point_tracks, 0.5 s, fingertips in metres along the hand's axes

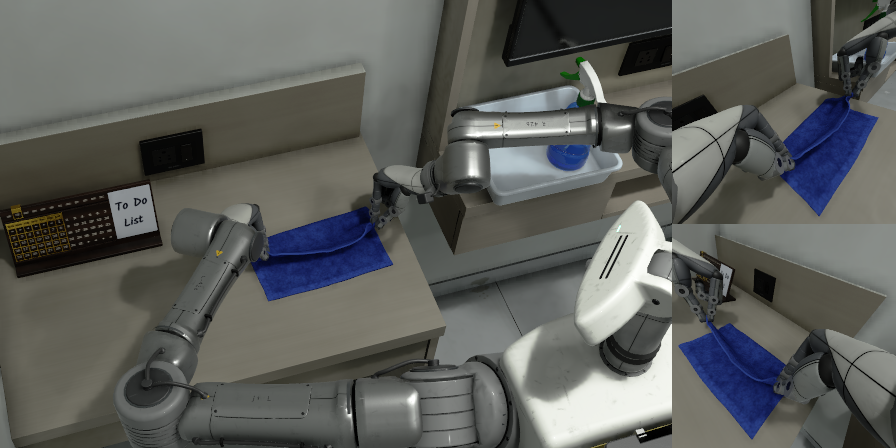R 79 -8 1939, -31 74 60, -66 -62 42, 0, tips 18 45 134, 18 58 136, 7 48 68, -11 47 60. L -132 48 1883, 31 59 75, -10 80 -59, 0, tips 17 -44 135, 18 -56 136, 7 -49 68, -11 -46 60. Camera 1613, 5 -59 -80
0: (399.8, 169.3, 1.867)
1: (381.0, 221.8, 1.935)
2: (373.7, 215.2, 1.943)
3 thumb: (0.018, 0.045, 0.134)
4 index: (0.018, 0.058, 0.136)
5 middle: (0.007, 0.048, 0.068)
6 ring: (-0.011, 0.047, 0.060)
10: (237.0, 209.9, 1.794)
11: (261.4, 254.0, 1.877)
12: (262.9, 245.0, 1.889)
13 thumb: (0.017, -0.044, 0.135)
14 index: (0.018, -0.056, 0.136)
15 middle: (0.007, -0.049, 0.068)
16 ring: (-0.011, -0.046, 0.060)

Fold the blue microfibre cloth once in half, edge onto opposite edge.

0: (402.3, 201.3, 1.878)
1: (389.8, 254.8, 1.944)
2: (380.6, 249.9, 1.950)
3 thumb: (0.022, 0.080, 0.116)
4 index: (0.025, 0.020, 0.115)
6 ring: (-0.011, 0.046, 0.061)
10: (249.7, 240.3, 1.809)
11: (269.0, 287.9, 1.886)
12: (273.5, 279.5, 1.897)
13 thumb: (0.022, -0.080, 0.116)
14 index: (0.026, -0.021, 0.116)
15 middle: (0.007, -0.048, 0.067)
16 ring: (-0.011, -0.045, 0.061)
